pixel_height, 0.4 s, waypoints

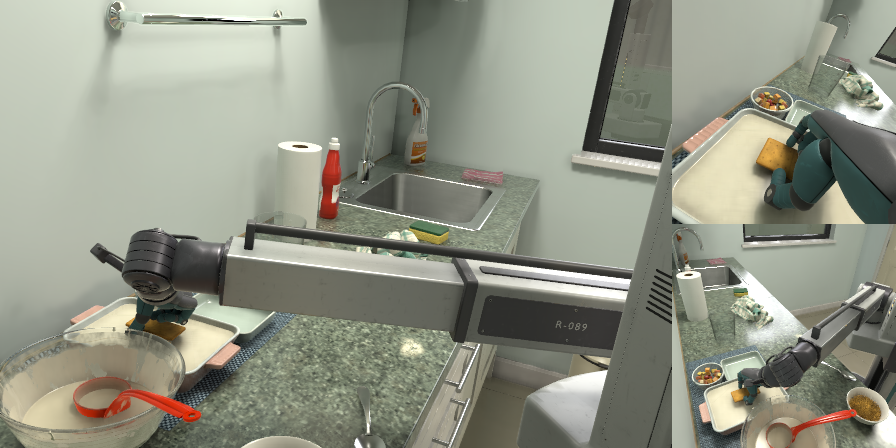R -269 532 938, -36 92 14, 36 0 93, 16, tips 17 22 105, 17 73 105, 6 34 78, -9 30 70, -18 31 62. Camera 585, 3 33 94, 100 -8 0

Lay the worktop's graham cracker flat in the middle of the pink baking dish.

R148333038500500500485t500503499i500496499m500500500r500500499l501500501
